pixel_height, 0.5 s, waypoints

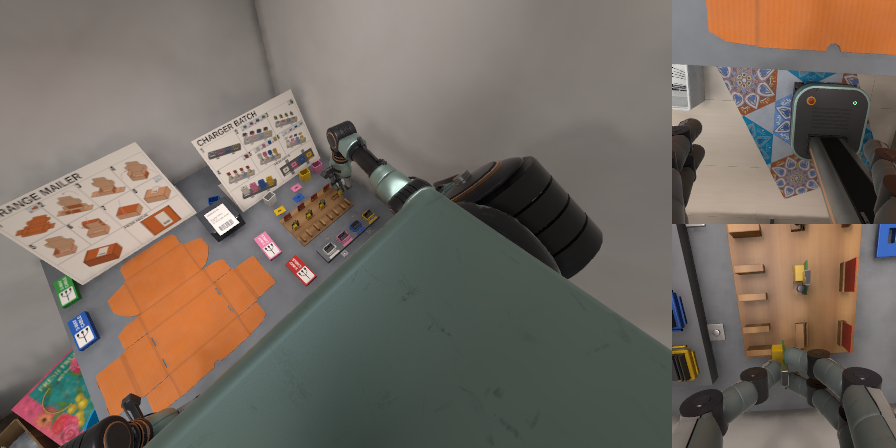R 17 718 580, 0 100 1, -69 -1 73, 0, tips 0 -9 145, 12 8 147, -12 8 147. L -332 676 -110, 0 100 0, 72 0 69, 126, tips 0 75 145, 12 -74 147, -12 -74 147. Base. Camera 816, 0 87 50, 100 0 0

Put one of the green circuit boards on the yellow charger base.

R365201096499500500499t500509496i500494498m500492497 L183422141500500500500 B500500500
